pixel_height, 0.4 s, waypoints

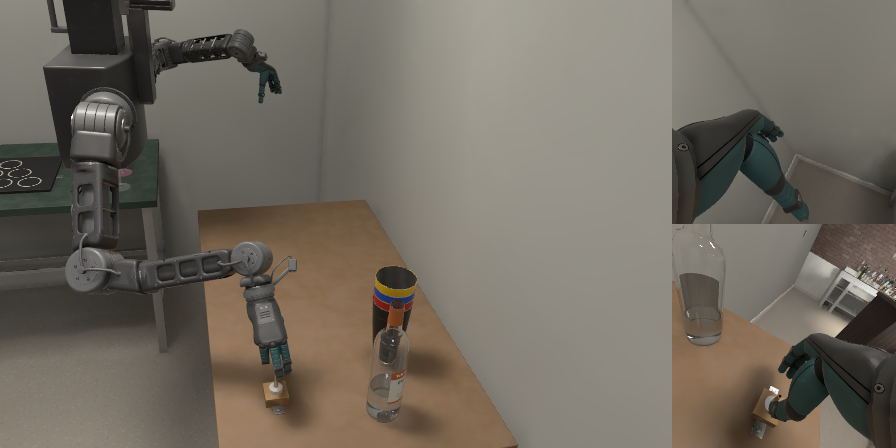R -67 848 895, 13 99 4, 25 1 -97, 44, tips 15 17 124, 24 76 125, 6 76 125, -10 40 66. L -196 621 1969, 14 99 -3, -44 4 -90, 96, tips 15 12 123, 21 -106 124, 4 -106 125, -13 -107 122. Base. Camera 956, 3 50 87, 100 -6 0

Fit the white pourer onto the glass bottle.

R276365094496500515501t500500500i500500500m500500500r500500500 L269094335 B500500500
